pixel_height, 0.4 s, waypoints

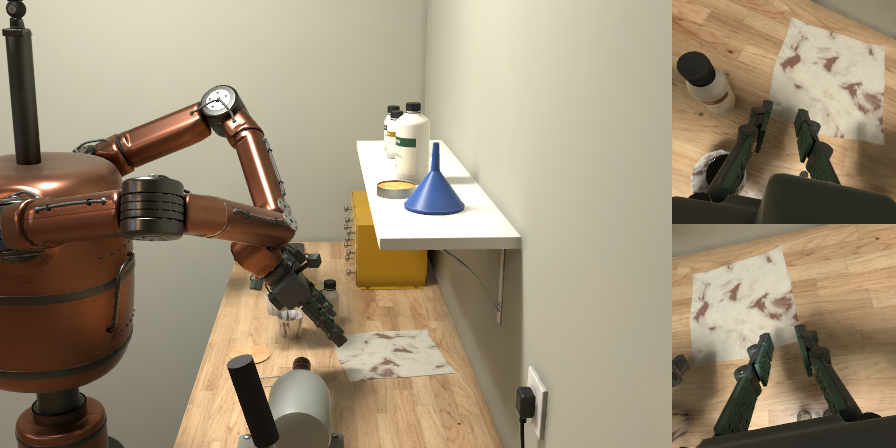R -6 704 1539, 63 77 11, 16 0 -99, 32. L -29 721 1721, 63 77 11, 16 0 -99, 33. Camera 811, 0 28 96, 100 1 0

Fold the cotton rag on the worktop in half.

R339345075500500500500 L326312075500500500500
